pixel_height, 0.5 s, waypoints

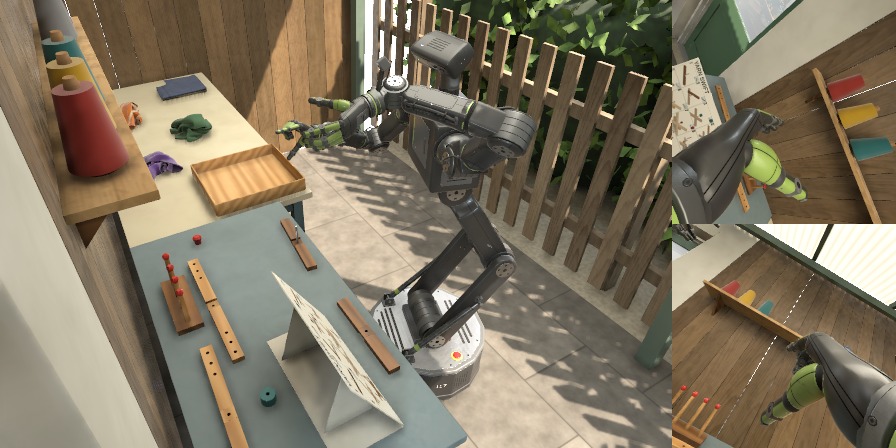R -198 804 1514, -70 31 -65, -23 -95 -20, 72, tips 15 -12 123, 15 106 124, 6 44 74, -10 40 66, -21 39 60. L -73 503 1076, -99 2 11, 10 -33 94, 96, tips 15 12 123, 21 -106 124, 4 -106 125, -13 -107 122, -28 -104 102. Base. Camera 1151, -2 60 80, 100 2 0

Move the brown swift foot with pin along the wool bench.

R287181215511492417500t500500500i500500500m500500500r500500500l500500500 L309117648500500500500
